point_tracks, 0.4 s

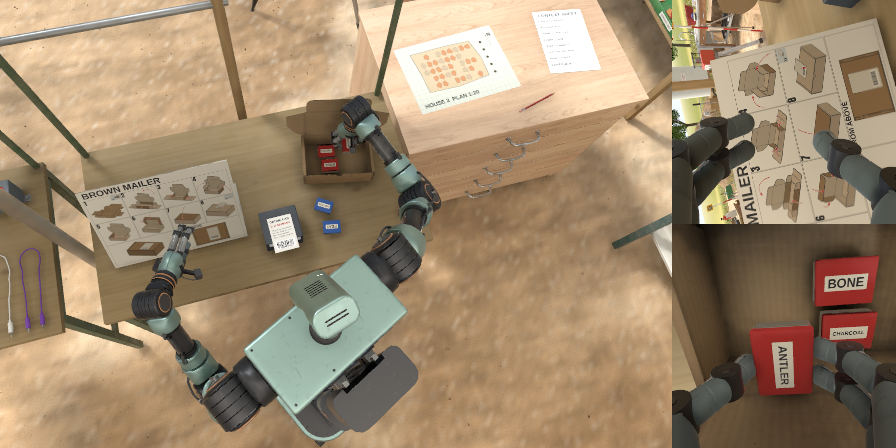R 41 -270 1694, -7 23 97, -99 6 -9, 38, tips 0 -28 145, 12 27 146, -12 27 146. L -406 39 1390, 13 -65 75, -20 72 66, 44, tips 0 31 145, 12 -30 147, -12 -30 146. Base. Camera 1601, 6 -32 -95
0: (351.0, 126.8, 1.578)
1: (356.0, 141.2, 1.697)
2: (338.7, 142.0, 1.692)
3: (0.000, -0.028, 0.145)
4: (0.012, 0.027, 0.146)
5: (-0.012, 0.027, 0.146)
10: (169.4, 268.8, 1.300)
11: (185.7, 245.4, 1.411)
12: (186.0, 228.9, 1.369)
13: (0.000, 0.031, 0.145)
14: (0.012, -0.030, 0.147)
15: (-0.012, -0.030, 0.146)
base: (0.000, 0.000, 0.000)

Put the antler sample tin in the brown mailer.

0: (349.8, 134.0, 1.629)
1: (352.7, 147.4, 1.748)
2: (340.4, 148.0, 1.744)
3: (0.000, -0.015, 0.141)
4: (0.012, 0.016, 0.143)
5: (-0.012, 0.017, 0.144)
10: (168.9, 268.7, 1.300)
11: (185.3, 245.3, 1.411)
12: (185.5, 228.8, 1.369)
14: (0.012, -0.030, 0.146)
